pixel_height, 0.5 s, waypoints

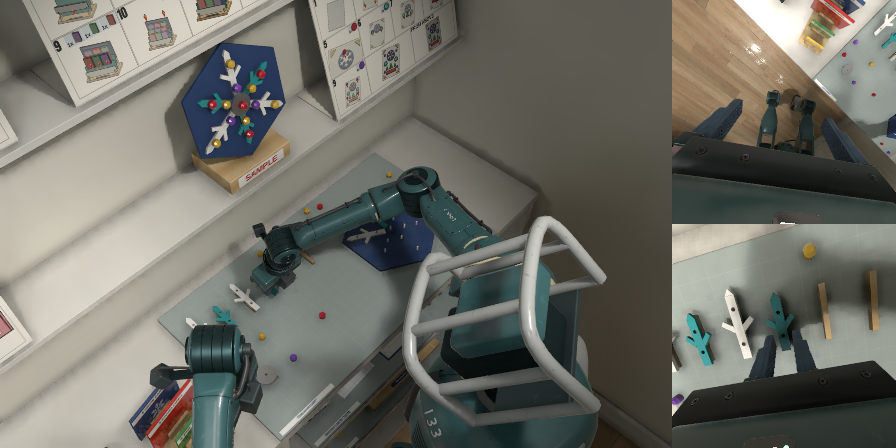R -158 1317 901, -19 96 18, 69 0 72, 24. L -155 966 423, 0 100 0, 27 0 96, 110. Base. Camera 1354, -1 77 64, 100 1 0

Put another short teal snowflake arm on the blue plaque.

R271286031500499500476 B500500500
